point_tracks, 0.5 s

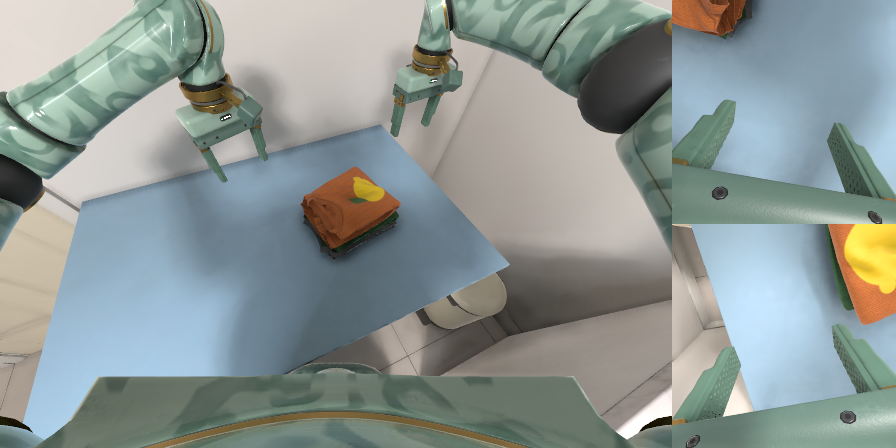R 178 -235 533, 1 56 83, -90 37 -24, 80. L -185 -119 442, 1 56 83, -74 56 -37, 80. Base. Head 0 56. Camera 507, 0 -56 -83
0: (426.7, 66.8, 0.433)
1: (426.6, 118.6, 0.545)
2: (392.4, 129.8, 0.521)
10: (213.9, 101.5, 0.343)
11: (217.7, 175.0, 0.424)
12: (263.2, 151.9, 0.461)
base: (0.000, 0.000, 0.000)
head: (0.000, 0.977)

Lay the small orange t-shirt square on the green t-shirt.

done
